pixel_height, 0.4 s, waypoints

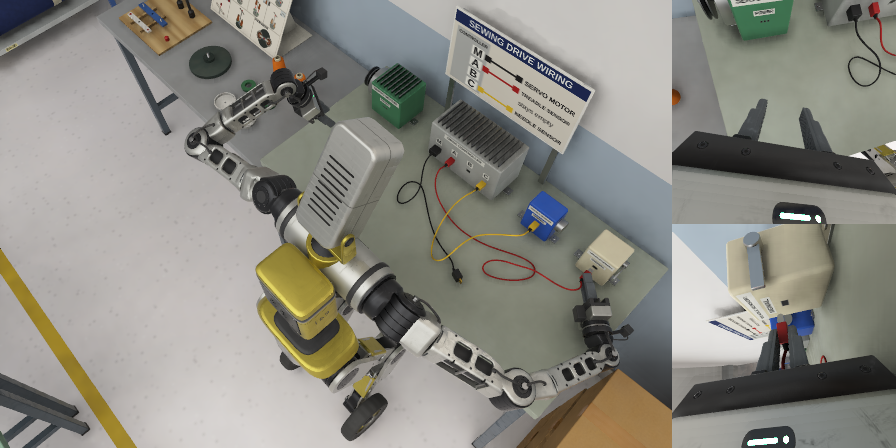R 584 1382 593, 3 0 100, 0 100 0, 13. L -92 1271 1083, 50 85 16, 29 0 -96, 46. Base. Camera 1451, -5 87 49, 100 5 0

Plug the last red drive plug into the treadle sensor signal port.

R586278063500499499487 L327115180500501499500 B500500500
